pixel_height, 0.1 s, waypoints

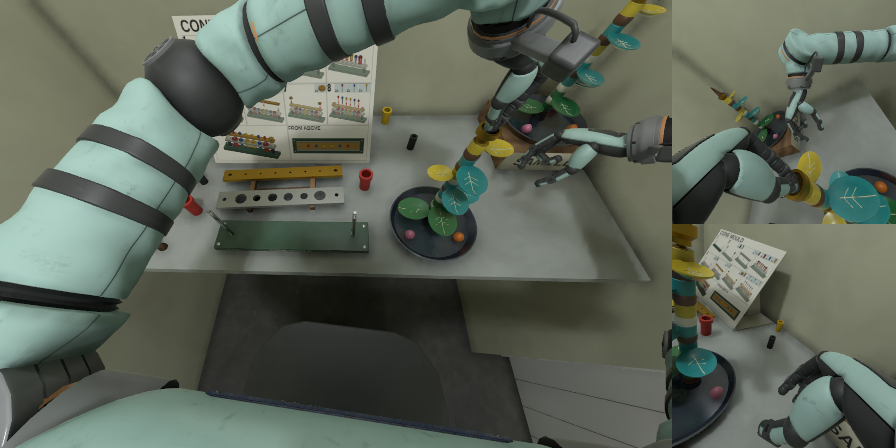R 364 342 283, -40 91 -14, -32 0 95, 20, tips 12 16 105, 13 62 105, 6 37 62. L 206 211 258, 3 100 -5, -88 0 -48, 0, tips 12 -36 104, 14 -43 105, 5 -37 59. Base. Camera 465, -3 89 46, 100 3 0

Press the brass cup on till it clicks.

R531171122500500500501t500500500i500499500m500500500 L491125250499500499501t502493498i501506497m500500498 B501499500
